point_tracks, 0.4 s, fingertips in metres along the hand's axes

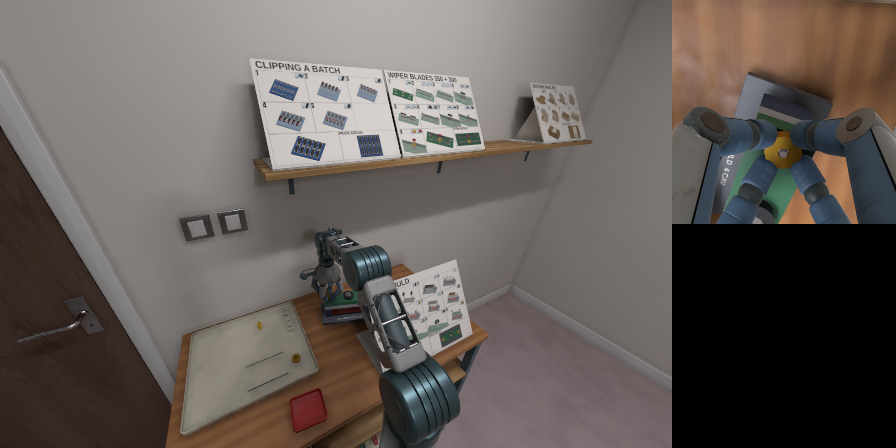R -36 292 924, 0 89 45, 29 -43 86, 22, tips 0 -21 156, 20 0 157, 0 21 157, -21 0 156. Base. Camera 1589, 0 -89 -45
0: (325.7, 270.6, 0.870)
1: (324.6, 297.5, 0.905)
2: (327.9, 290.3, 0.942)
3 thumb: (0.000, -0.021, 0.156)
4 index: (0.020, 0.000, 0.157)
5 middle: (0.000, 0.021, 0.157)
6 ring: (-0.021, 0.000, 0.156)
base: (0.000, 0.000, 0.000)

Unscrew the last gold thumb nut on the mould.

0: (325.7, 270.4, 0.870)
1: (328.3, 295.6, 0.913)
2: (324.3, 291.9, 0.932)
3 thumb: (0.000, -0.011, 0.151)
4 index: (0.004, 0.000, 0.148)
5 middle: (0.000, 0.004, 0.148)
6 ring: (-0.005, 0.000, 0.148)
